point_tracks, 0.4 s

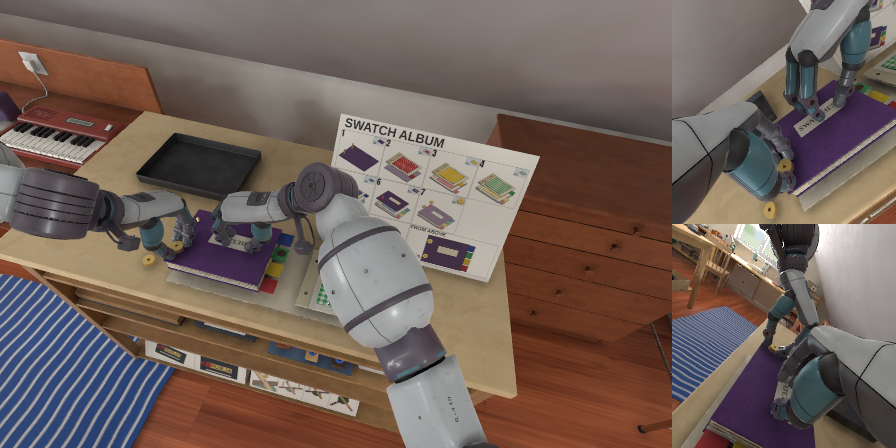R -202 36 696, -35 54 76, -91 -39 -14, 27, tips 21 34 153, 30 81 155, 6 82 154. L -330 41 687, -7 64 76, -35 70 -62, 17, tips 21 -38 153, 34 -75 155, 9 -75 154. Base. Camera 672, 7 -63 -77
0: (246.3, 206.6, 0.604)
1: (248.4, 244.4, 0.699)
2: (227.1, 235.7, 0.693)
3: (0.021, 0.034, 0.153)
4: (0.030, 0.081, 0.155)
5: (0.006, 0.082, 0.154)
10: (154.3, 202.9, 0.596)
11: (168.5, 249.8, 0.676)
12: (180.0, 236.6, 0.699)
13: (0.021, -0.038, 0.153)
14: (0.034, -0.075, 0.155)
15: (0.009, -0.075, 0.154)
base: (0.000, 0.000, 0.000)

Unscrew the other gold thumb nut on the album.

0: (247.0, 208.0, 0.608)
1: (249.5, 245.8, 0.702)
2: (226.6, 236.4, 0.695)
3: (0.021, 0.031, 0.153)
10: (155.3, 203.4, 0.595)
11: (175.8, 246.9, 0.682)
12: (174.3, 238.9, 0.694)
13: (0.024, -0.051, 0.150)
14: (0.033, -0.069, 0.153)
15: (0.008, -0.070, 0.152)
